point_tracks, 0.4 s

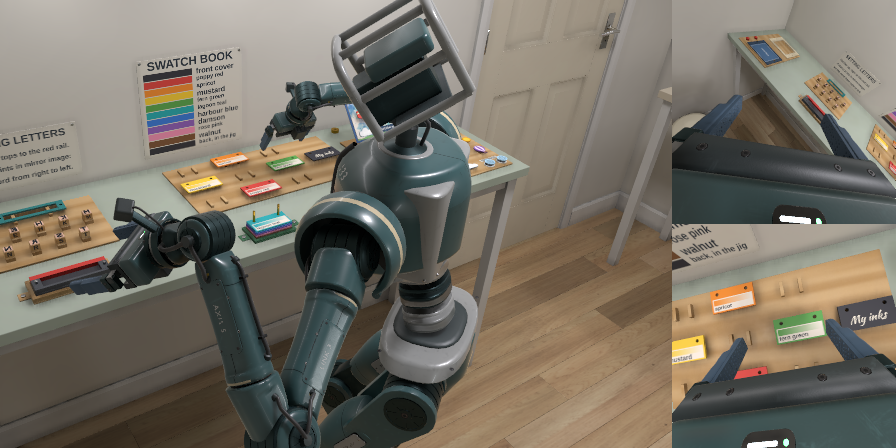R -148 -229 1862, -37 43 82, 82 -28 51, 110. L -351 52 1014, -85 17 50, 29 -64 71, 110. Base. Camera 934, 7 -84 -54
0: (295.4, 115.4, 1.763)
1: (261.0, 144.9, 1.829)
2: (301.3, 134.9, 1.895)
10: (158.5, 245.2, 0.954)
11: (123.1, 229.5, 1.060)
12: (77.0, 288.6, 0.968)
base: (0.000, 0.000, 0.000)

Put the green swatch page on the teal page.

0: (296.8, 122.8, 1.814)
1: (263.2, 151.4, 1.879)
2: (302.4, 141.4, 1.946)
10: (158.4, 245.1, 0.954)
11: (123.0, 229.5, 1.060)
12: (77.0, 288.6, 0.968)
